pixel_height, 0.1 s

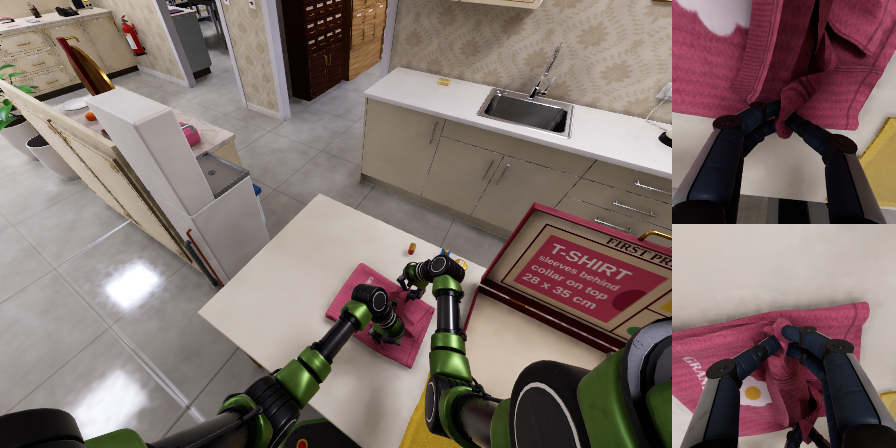R 265 886 445, 0 100 0, 75 0 -66, 1, tips 0 -12 144, 12 6 145, -12 7 146. L 152 884 279, 0 100 0, 89 0 -46, 0, tips 0 8 144, 12 -8 147, -12 -10 147. Base. Head -6 49. Camera 937, 0 75 66, 100 0 0

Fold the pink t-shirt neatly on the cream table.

R408291050500500500499t500527485i500480490m500478488 L382339050500500500499t500474484i500523488m500523488 B500500500
